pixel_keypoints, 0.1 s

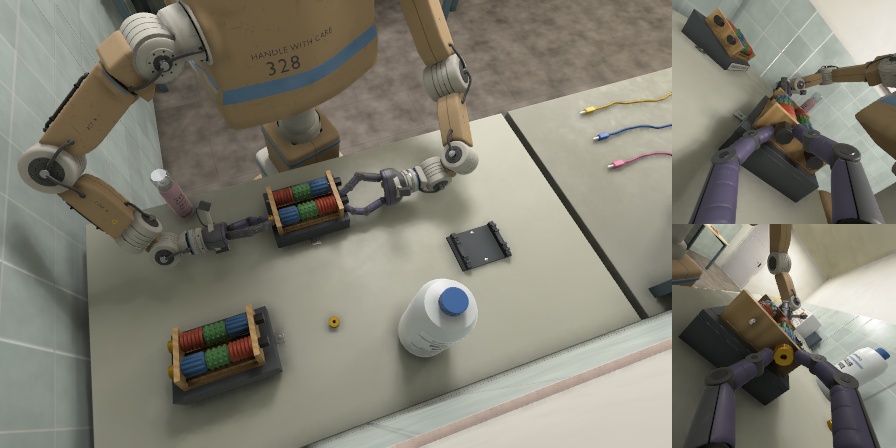R -162 -6 906, 95 -28 14, 21 26 -94, 23, tips 0 -20 146, 0 19 147. L 26 -61 933, -95 28 -14, -21 -91 -36, 20, tips 0 18 147, 0 -18 147. Base. Camera 882, 0 -45 -90

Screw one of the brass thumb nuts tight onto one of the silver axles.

R381516501430491490431499511t500499500i500495500 L555442500509454507511468493t500490496i500513495 B500500500
